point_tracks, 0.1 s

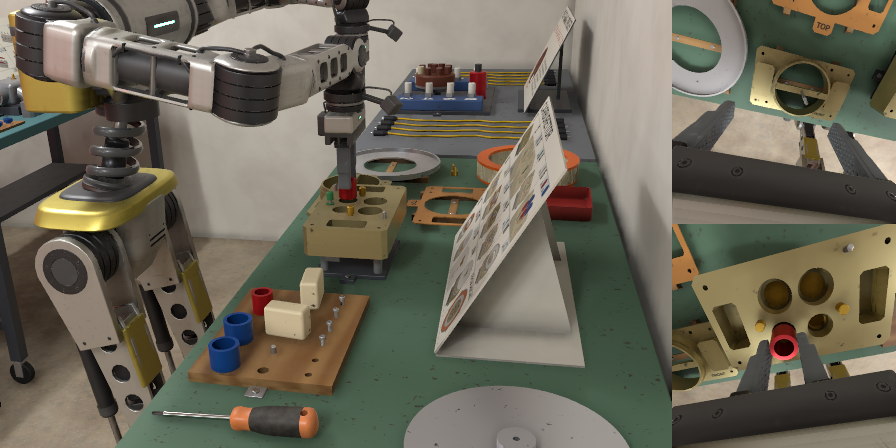R 19 -78 1292, 4 93 36, -22 36 -91, 31. L 37 -251 1536, 4 93 36, -22 36 -91, 110. Base. Camera 529, -4 -93 -36
0: (344.2, 108.1, 1.249)
1: (349.4, 172.8, 1.315)
2: (343.2, 181.8, 1.269)
10: (351.4, 39.9, 1.493)
11: (346.8, 106.9, 1.477)
12: (359.4, 93.5, 1.595)
base: (0.000, 0.000, 0.000)

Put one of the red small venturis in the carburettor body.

0: (344.7, 111.2, 1.250)
1: (349.6, 176.1, 1.314)
2: (344.0, 184.3, 1.273)
10: (351.4, 39.8, 1.493)
11: (346.8, 106.9, 1.477)
12: (359.4, 93.5, 1.595)
